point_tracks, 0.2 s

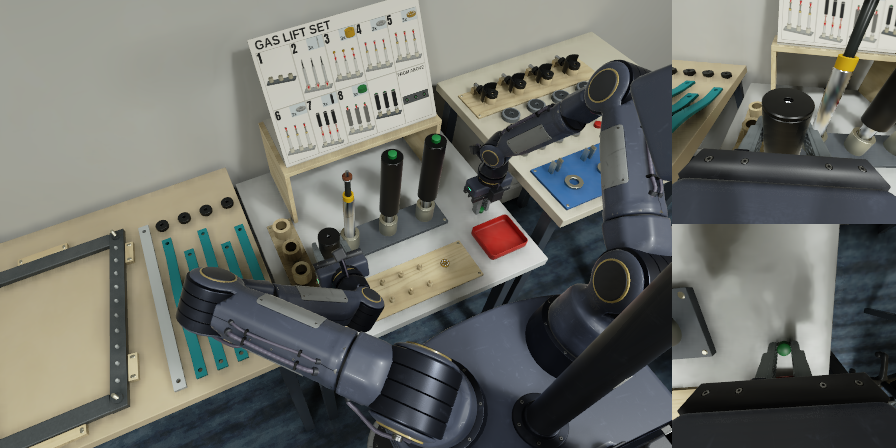R 396 -45 1293, 5 59 81, 92 -35 19, 19. L -19 48 1102, -32 -54 78, 93 -31 17, 50. Base. Camera 1051, -5 -59 -81
0: (488.9, 177.3, 1.196)
1: (473.6, 208.9, 1.289)
2: (485.9, 204.1, 1.297)
10: (344.1, 275.6, 1.009)
11: (340.8, 238.7, 1.108)
12: (312.8, 248.3, 1.096)
base: (0.000, 0.000, 0.000)

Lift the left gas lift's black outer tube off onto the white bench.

0: (488.9, 177.8, 1.197)
1: (471.0, 210.3, 1.289)
2: (488.3, 203.5, 1.299)
10: (344.2, 275.7, 1.009)
11: (345.8, 237.2, 1.110)
12: (307.8, 250.3, 1.095)
